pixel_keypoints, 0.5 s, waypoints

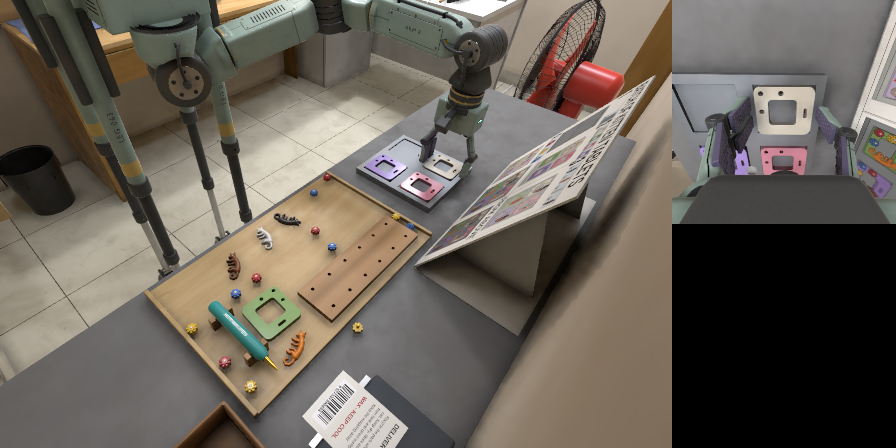R 244 -138 821, -4 69 72, 75 50 -44, 81. Base. Camera 520, 3 -69 -72

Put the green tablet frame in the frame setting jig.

R623328490590389490627415493
